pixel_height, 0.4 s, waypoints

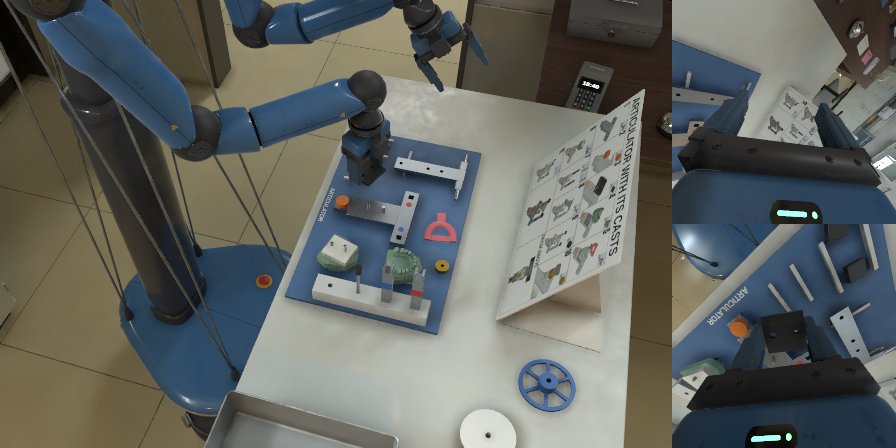R 38 1084 1003, 1 100 6, 68 -5 73, 56. L 236 953 1152, 57 82 -9, 82 -56 11, 94. Base. Camera 1157, -2 78 62, 100 2 0

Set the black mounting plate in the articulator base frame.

R368176073491426501490 B500500500
